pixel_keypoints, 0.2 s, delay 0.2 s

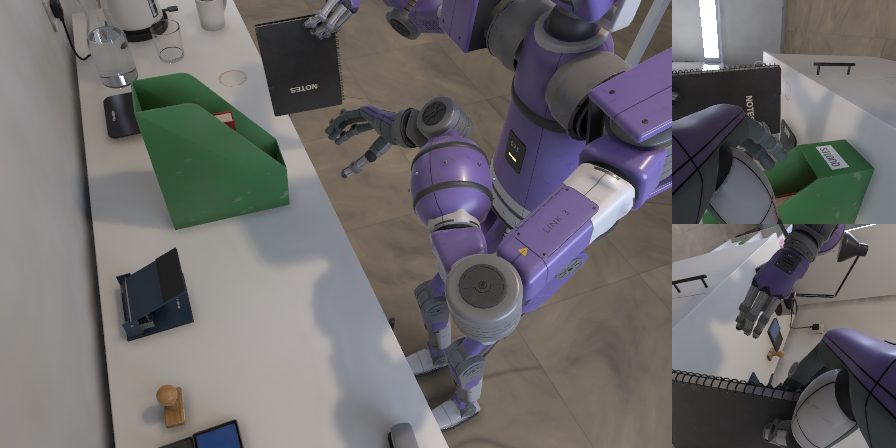R -34 -373 1022, -67 58 46, 23 76 -61, 7, tips 17 34 124, 22 56 126, 5 56 125, -12 55 121. L 13 -129 989, -77 50 40, 17 76 -63, 76, tips 15 -1 124, 21 -92 125, 4 -93 126, -13 -92 122. Camera 1784, 1 -64 -77

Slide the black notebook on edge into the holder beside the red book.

R531145457485216454488225458t501536482i497477489m499490495r501495498 L559338500511419502502370498t500500500i500500500m500500500r500500500
